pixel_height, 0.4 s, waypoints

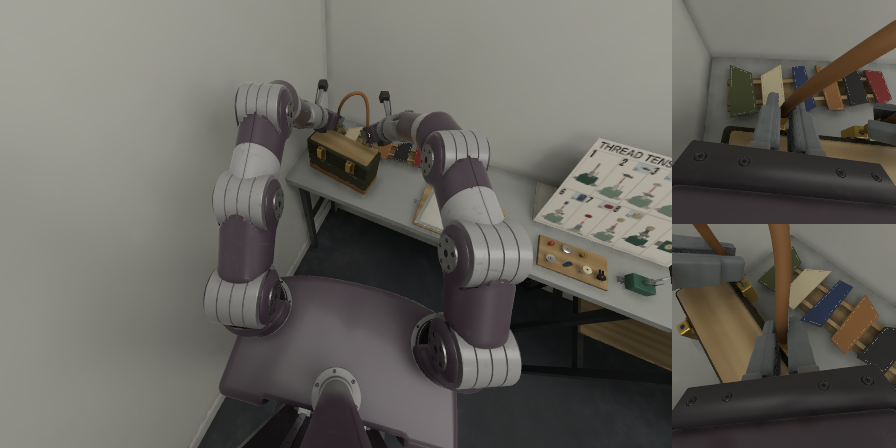R 105 605 671, -35 68 65, 88 -1 48, 15. L 7 602 734, 47 60 65, 81 0 -58, 15. Base. Camera 798, 0 89 46, 100 0 0

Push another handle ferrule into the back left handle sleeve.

R365135178500500500486 L337120186500500500486 B500500500
